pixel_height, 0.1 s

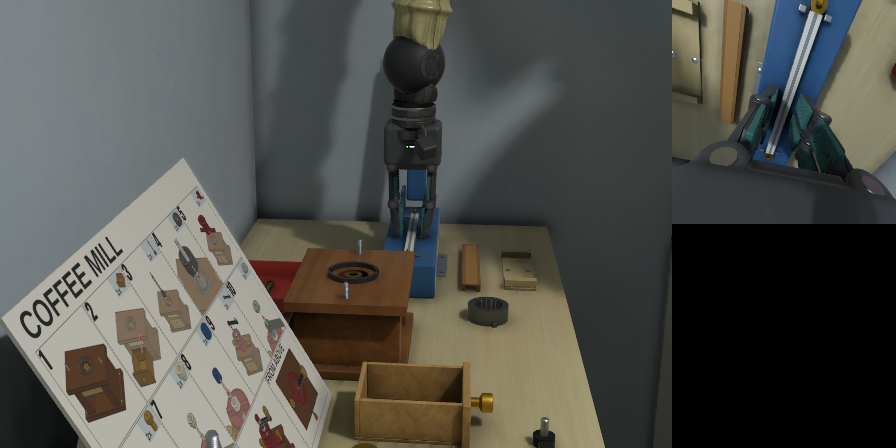R 107 434 1383, 0 100 -1, -99 0 12, 27. Camera 504, 0 30 95, 100 1 0

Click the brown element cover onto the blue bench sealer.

R411219071500500500499
